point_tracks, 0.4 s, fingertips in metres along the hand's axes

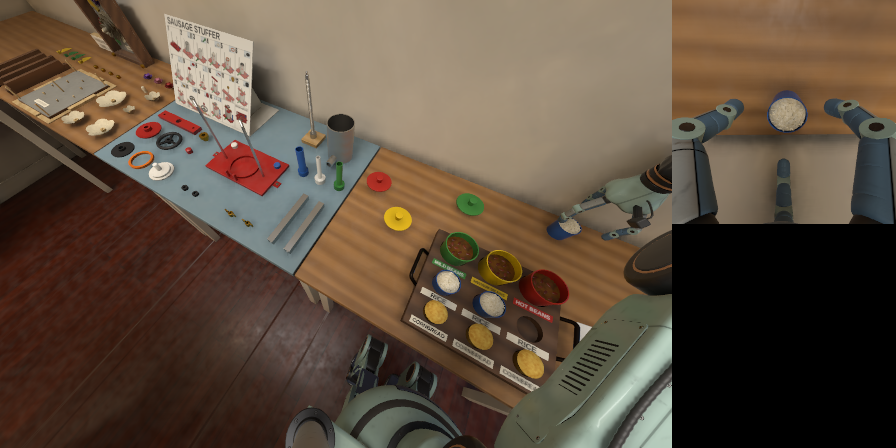R 674 -14 603, 0 48 88, -49 -76 42, 101, tips 0 -58 147, 51 29 147, -51 29 147. Base. Camera 613, 0 -48 -88
0: (638.3, 190.7, 0.498)
1: (607.8, 235.4, 0.578)
2: (564.7, 201.6, 0.629)
3 thumb: (0.000, -0.058, 0.147)
4 index: (0.051, 0.029, 0.147)
5 middle: (-0.051, 0.029, 0.147)
base: (0.000, 0.000, 0.000)

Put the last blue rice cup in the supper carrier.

0: (629.9, 192.9, 0.510)
1: (598.6, 234.3, 0.593)
2: (561.7, 204.9, 0.638)
3 thumb: (0.000, -0.051, 0.147)
4 index: (0.043, 0.024, 0.147)
5 middle: (-0.043, 0.025, 0.147)
